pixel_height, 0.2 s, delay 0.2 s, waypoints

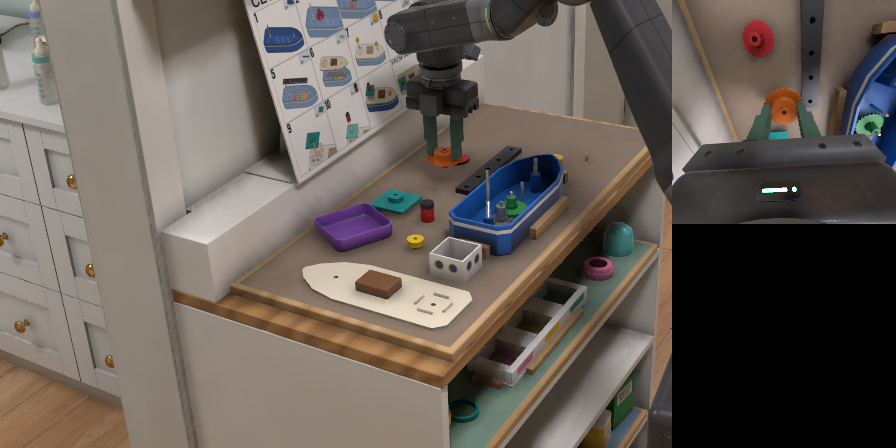R 119 778 1704, 1 100 -1, 82 -1 -57, 35. Base. Camera 857, -4 47 88, 100 8 0

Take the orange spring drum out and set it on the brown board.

R440165047501500501466 B500500500
